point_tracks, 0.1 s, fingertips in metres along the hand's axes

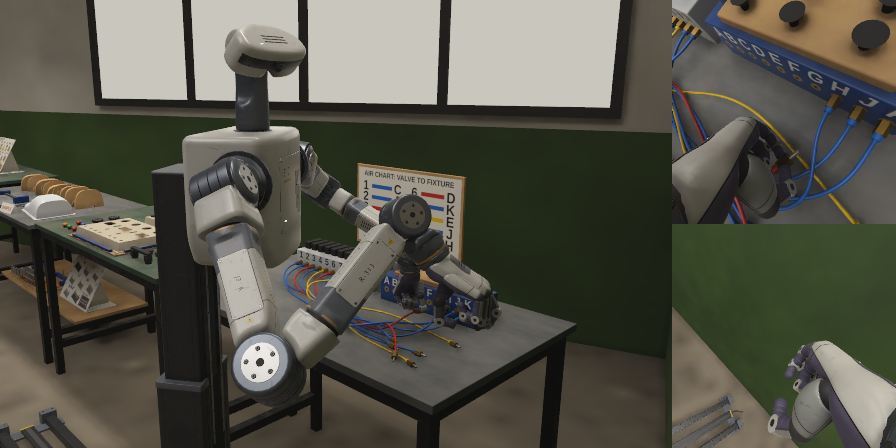R 216 181 1046, 0 97 22, 98 5 -19, 16, tips 17 25 106, 17 69 108, 6 44 74, -10 41 66, -22 40 60. L 250 268 1843, 28 95 -17, 25 -24 -94, 1, tips 18 -36 106, 19 -60 106, 7 -45 63, -10 -43 56, -22 -42 50. Base. Camera 728, 0 -97 -22
0: (467.1, 262.0, 1.020)
1: (452.8, 329.8, 1.050)
2: (474.6, 331.4, 1.043)
3 thumb: (0.017, 0.025, 0.106)
4 index: (0.017, 0.069, 0.108)
5 middle: (0.006, 0.044, 0.074)
6 ring: (-0.010, 0.041, 0.066)
7 little: (-0.022, 0.040, 0.060)
10: (407.4, 274.6, 1.863)
11: (420.9, 313.1, 1.833)
12: (418.2, 313.8, 1.852)
13 thumb: (0.018, -0.036, 0.106)
14 index: (0.019, -0.060, 0.106)
15 middle: (0.007, -0.045, 0.063)
16 ring: (-0.010, -0.043, 0.056)
17 little: (-0.022, -0.042, 0.050)
base: (0.000, 0.000, 0.000)

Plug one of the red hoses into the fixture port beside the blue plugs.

0: (467.2, 262.0, 1.020)
1: (452.8, 329.8, 1.050)
2: (474.7, 331.5, 1.043)
5 middle: (0.006, 0.044, 0.075)
10: (406.5, 273.3, 1.882)
11: (423.0, 310.3, 1.857)
12: (419.2, 311.4, 1.874)
13 thumb: (0.022, -0.059, 0.088)
14 index: (0.023, -0.038, 0.091)
16 ring: (-0.010, -0.042, 0.056)
17 little: (-0.021, -0.042, 0.051)
